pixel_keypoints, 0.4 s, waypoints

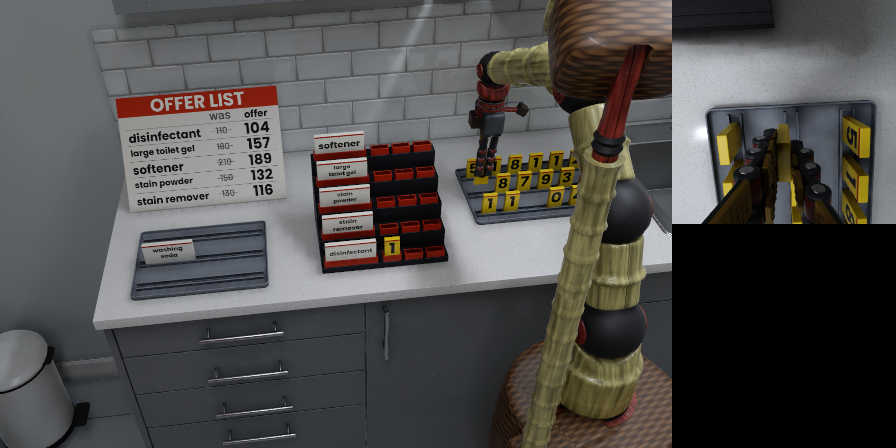R 378 -147 1803, 2 77 64, -10 -63 77, 11. Base. Camera 1142, -3 -77 -63

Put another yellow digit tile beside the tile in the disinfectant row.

R636359421632427427630420423 B500500500
